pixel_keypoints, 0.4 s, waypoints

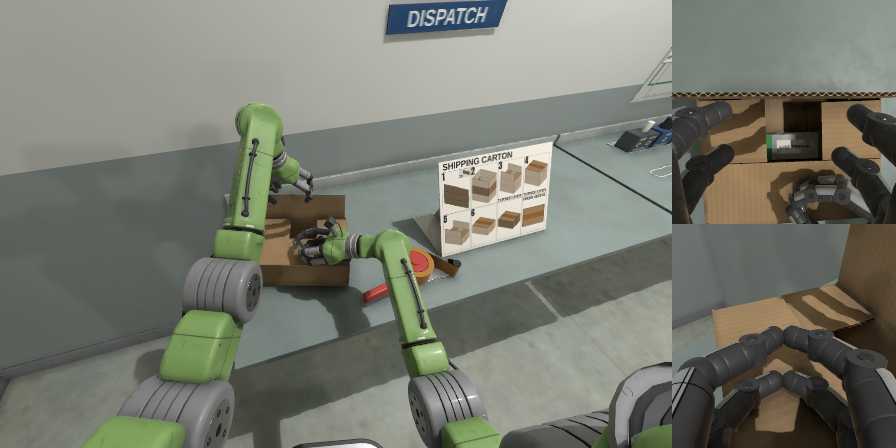R -95 58 732, -88 2 48, 34 -68 65, 0, tips 19 -6 146, 18 7 147, -18 5 145, -18 -8 145. L -125 -83 737, 9 42 90, 100 -3 -8, 82, tips 18 52 147, 18 -45 147, -18 -47 147, -18 46 147. Base. Camera 695, 0 -70 -72

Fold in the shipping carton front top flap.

R503535512464539513467531513t500503499i500495498m500497499r500504499 L430400573459430565433433572t500487500i500508500m500510500r500492500 B500500500
